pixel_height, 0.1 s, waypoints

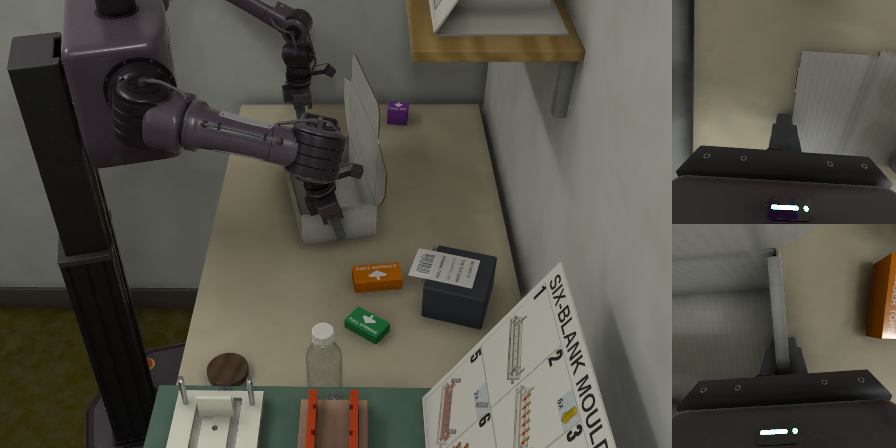R -12 1146 1369, 28 96 3, 20 -3 -98, 11. L -116 1149 1841, -1 100 3, 21 3 -98, 0. Base. Camera 1174, -1 64 77, 100 2 0

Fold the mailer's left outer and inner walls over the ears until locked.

R338231025497500499498 L301121024500500501500 B500500500
